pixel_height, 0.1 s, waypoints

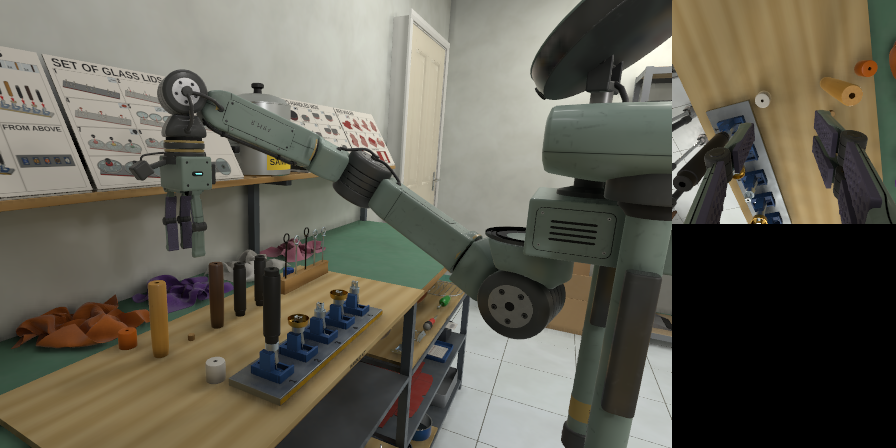R -248 175 678, 1 100 -2, -71 2 70, 56. Base. Camera 427, 1 19 98, 100 -3 0

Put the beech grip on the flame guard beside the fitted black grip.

R172248234502504501500 B500500500
